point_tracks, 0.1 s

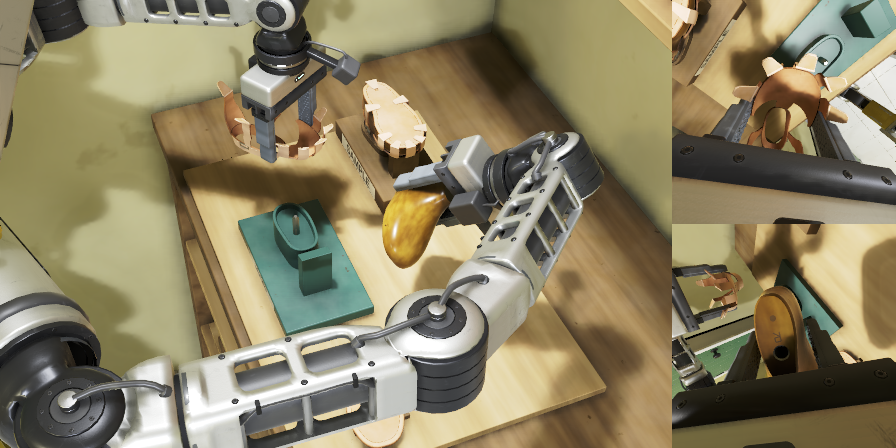R 101 -29 1153, -67 14 73, 60 68 42, 52. L -63 -115 1250, 1 69 73, -60 58 -55, 69. Base. Camera 1004, 0 -68 -73
0: (498.4, 182.2, 1.065)
1: (401.9, 178.1, 1.138)
2: (435.5, 219.6, 1.168)
10: (282.5, 59.8, 1.163)
11: (265.0, 153.3, 1.226)
12: (307.8, 116.8, 1.274)
base: (0.000, 0.000, 0.000)

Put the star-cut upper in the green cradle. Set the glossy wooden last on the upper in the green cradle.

0: (493.5, 196.9, 1.037)
1: (393.4, 172.6, 1.097)
2: (410.8, 215.9, 1.128)
10: (291.4, 87.3, 1.131)
11: (268.0, 177.0, 1.200)
12: (321.3, 147.9, 1.237)
